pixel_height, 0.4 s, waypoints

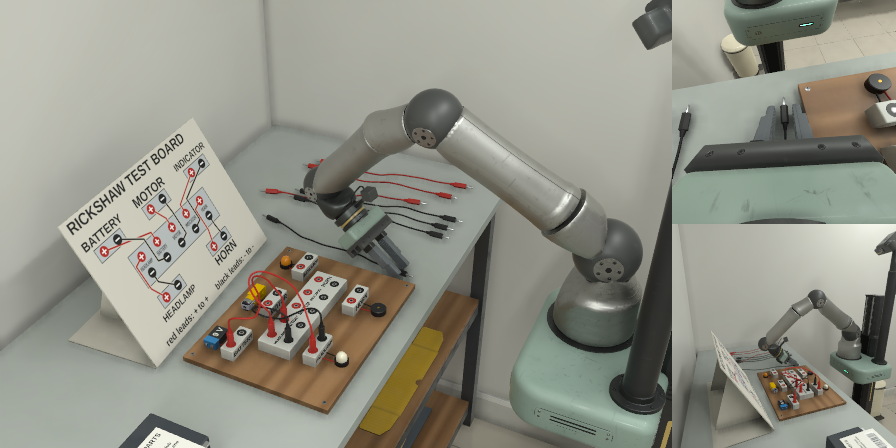R 106 1031 1357, 67 60 -44, -55 0 -84, 24. Camera 1048, -1 56 83, 100 2 0

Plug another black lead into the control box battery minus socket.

R397266017500500500476
